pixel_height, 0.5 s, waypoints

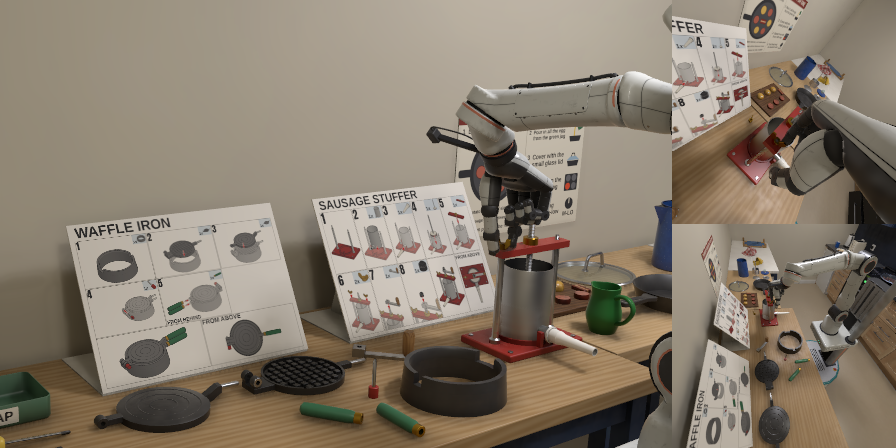R 333 458 1785, 0 100 1, 63 -1 77, 26, tips 21 34 176, 21 102 178, 9 61 105, -14 57 94, -31 56 84. Base. Camera 691, 1 24 97, 100 -4 0

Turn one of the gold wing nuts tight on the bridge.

R507223264500497501489t500509500i500492499m500500500r500500500l500500500 B500500501
